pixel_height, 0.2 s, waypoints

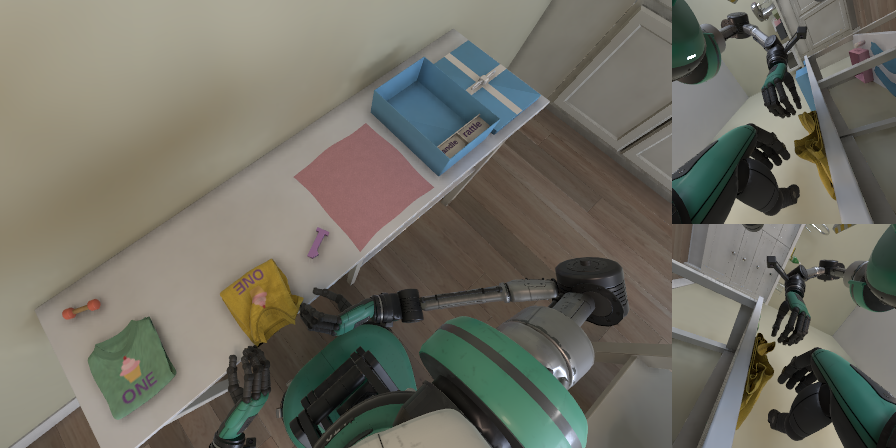R -51 706 67, -86 10 51, -51 -27 -81, 36, tips 15 21 124, 21 72 126, 4 73 125, -13 73 122, -28 75 109. L -192 700 -48, -34 9 93, -89 30 -36, 35, tips 15 -22 125, 21 -72 126, 4 -72 125, -13 -72 122, -27 -75 109. Base. Camera 759, 1 94 34, 100 -1 0

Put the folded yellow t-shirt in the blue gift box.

R316300056498500499504t500499500i500502500m500502500r500501500l500501500 L240362063499500498504t500502500i500498500m500498500r500498500l500498500 B500500500
